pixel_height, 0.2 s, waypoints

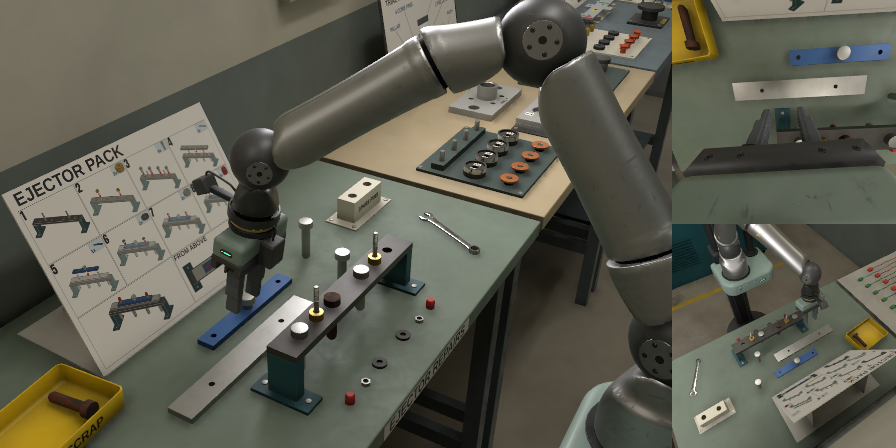R -122 652 919, -15 99 8, 49 1 87, 37. Camera 795, 1 50 86, 100 -1 0

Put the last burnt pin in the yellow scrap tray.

R276278155496502492500
